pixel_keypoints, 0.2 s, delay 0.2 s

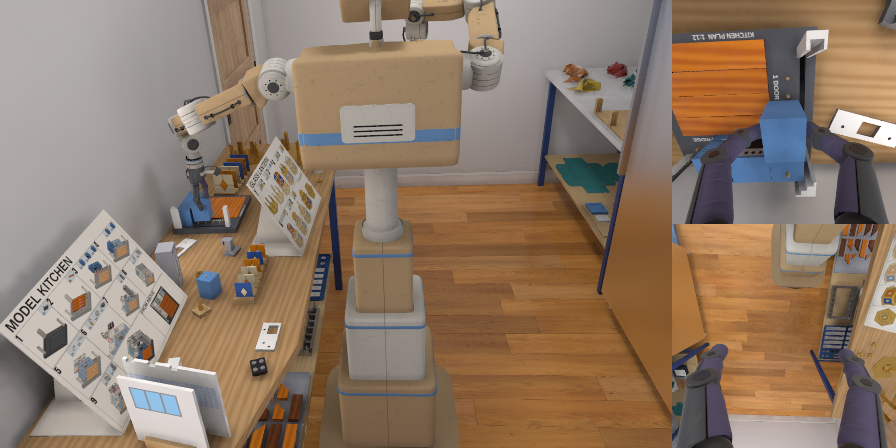R 278 -426 1874, 7 87 48, -99 2 11, 126, tips 0 -74 146, 0 74 147. L -479 -75 1964, 6 87 49, -7 49 -87, 42, tips 0 29 146, 0 -29 146. Base. Camera 959, -7 -87 -49

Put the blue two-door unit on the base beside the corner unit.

R579262500 L360424501365474504369465497t500478493i500532488 B500500500
